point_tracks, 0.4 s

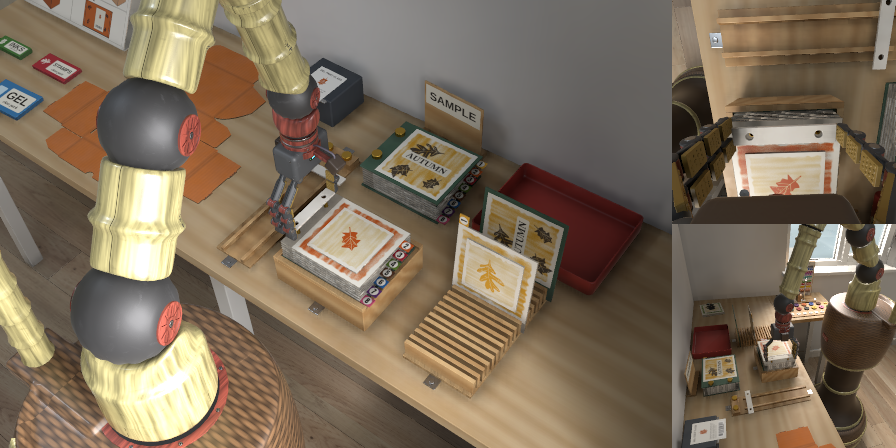R -48 -26 1589, 7 66 75, 62 -62 48, 119. Base. Camera 2075, -8 -66 -75
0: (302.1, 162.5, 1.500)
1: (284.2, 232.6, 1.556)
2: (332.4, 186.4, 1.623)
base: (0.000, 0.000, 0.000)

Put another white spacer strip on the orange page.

0: (303.0, 166.5, 1.507)
1: (287.0, 234.5, 1.565)
2: (331.6, 191.6, 1.628)
